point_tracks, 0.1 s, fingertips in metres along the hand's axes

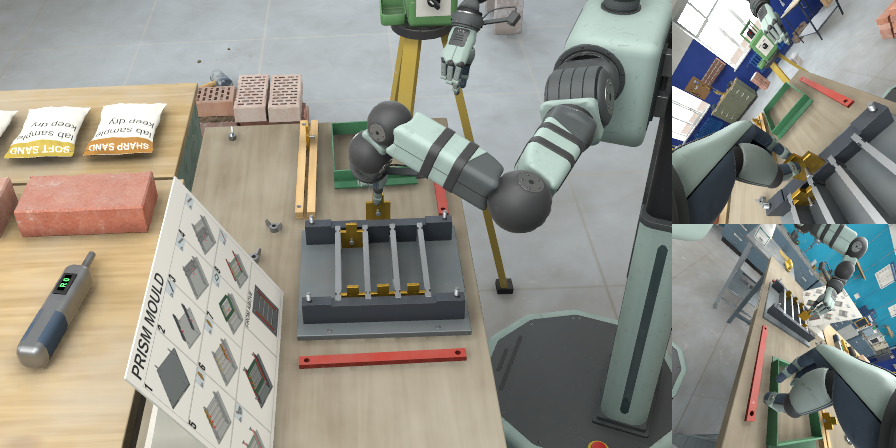R 253 -282 1796, 5 78 62, -50 56 -66, 8, tips 13 24 105, 13 54 105, 5 36 62, -8 34 55. L 72 -49 1559, 6 74 67, 6 67 -74, 0, tips 13 -32 104, 14 -46 106, 6 -38 53, -8 -36 47. Base. Camera 1065, -5 -78 -63
0: (461.4, 31.6, 1.721)
1: (461.5, 82.1, 1.805)
2: (455.9, 88.5, 1.786)
3 thumb: (0.013, 0.024, 0.105)
4 index: (0.013, 0.054, 0.105)
5 middle: (0.005, 0.036, 0.062)
6 ring: (-0.008, 0.034, 0.055)
10: (373.2, 141.4, 1.478)
11: (375.9, 199.1, 1.552)
12: (374.8, 191.9, 1.567)
13 thumb: (0.013, -0.032, 0.104)
14 index: (0.014, -0.046, 0.106)
15 middle: (0.006, -0.038, 0.053)
16 ring: (-0.008, -0.036, 0.047)
base: (0.000, 0.000, 0.000)

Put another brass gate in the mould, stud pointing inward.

0: (461.4, 31.6, 1.721)
1: (461.5, 82.2, 1.805)
2: (455.9, 88.5, 1.787)
10: (374.0, 146.7, 1.482)
11: (376.8, 204.4, 1.554)
12: (375.8, 197.1, 1.569)
13 thumb: (0.015, -0.043, 0.100)
14 index: (0.015, -0.035, 0.101)
15 middle: (0.006, -0.037, 0.054)
